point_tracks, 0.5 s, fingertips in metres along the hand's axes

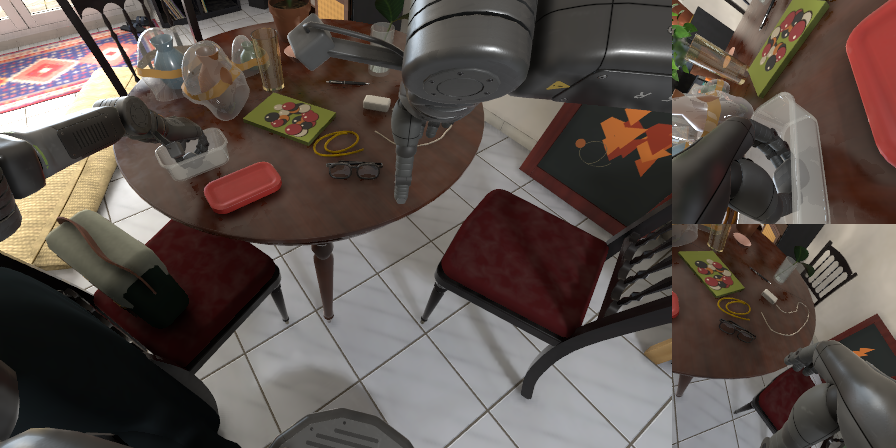R 87 -81 409, 2 60 80, 22 -78 59, 96, tips 15 -12 123, 21 106 124, 4 106 125, -13 107 122, -28 104 102. L -355 -163 818, -19 48 86, -54 68 -49, 30, tips 15 -23 124, 24 -68 125, 7 -68 126, -10 -43 56, -22 -41 51. Camera 1325, -2 -60 -80
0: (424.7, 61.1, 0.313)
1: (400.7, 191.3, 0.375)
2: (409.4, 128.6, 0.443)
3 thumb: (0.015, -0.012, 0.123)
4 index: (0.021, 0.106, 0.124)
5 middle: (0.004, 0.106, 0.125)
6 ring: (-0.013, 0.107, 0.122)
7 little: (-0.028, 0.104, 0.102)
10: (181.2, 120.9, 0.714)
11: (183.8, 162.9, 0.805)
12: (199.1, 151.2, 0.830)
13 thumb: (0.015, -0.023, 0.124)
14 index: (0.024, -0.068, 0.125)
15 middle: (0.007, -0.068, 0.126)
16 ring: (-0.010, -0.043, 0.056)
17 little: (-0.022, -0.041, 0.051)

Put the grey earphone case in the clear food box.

0: (424.7, 61.2, 0.314)
1: (400.6, 191.4, 0.375)
2: (409.3, 128.6, 0.443)
10: (181.2, 121.1, 0.715)
11: (181.9, 164.5, 0.802)
12: (201.0, 149.9, 0.833)
13 thumb: (0.015, -0.016, 0.125)
14 index: (0.024, -0.076, 0.125)
15 middle: (0.007, -0.077, 0.126)
16 ring: (-0.010, -0.042, 0.057)
17 little: (-0.021, -0.041, 0.052)
